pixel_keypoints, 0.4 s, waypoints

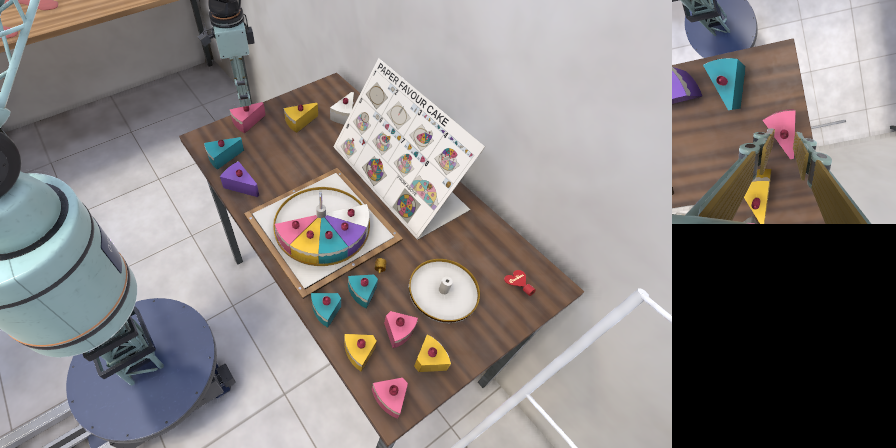R -290 -406 1369, 1 60 80, -25 -77 58, 38. Base. Camera 971, 0 -60 -80

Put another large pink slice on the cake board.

R403271523410328522408311521 B500500500
